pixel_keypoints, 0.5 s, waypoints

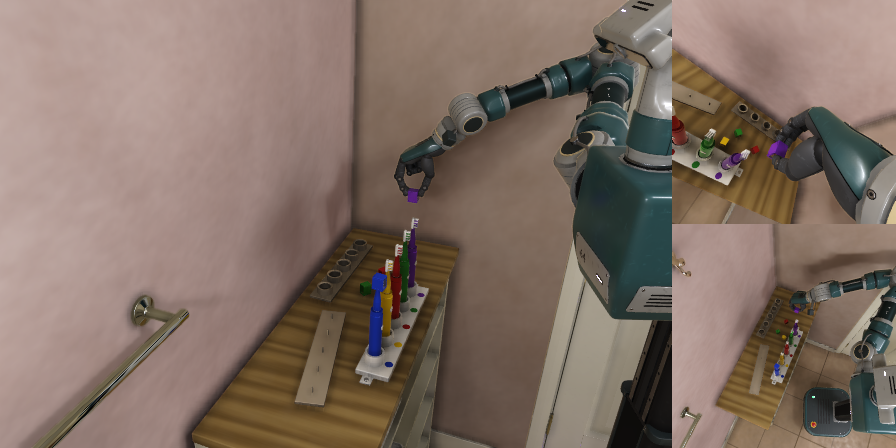R 186 -81 1374, -1 89 46, -94 -17 31, 18, tips 16 29 124, 23 63 126, 6 62 125, -10 43 56, -22 42 51. Base. Camera 1703, 1 -89 -46

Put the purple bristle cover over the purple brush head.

R583398477584471479574469476t503524491i498487496m499487494r500499500l501500500 B500500500
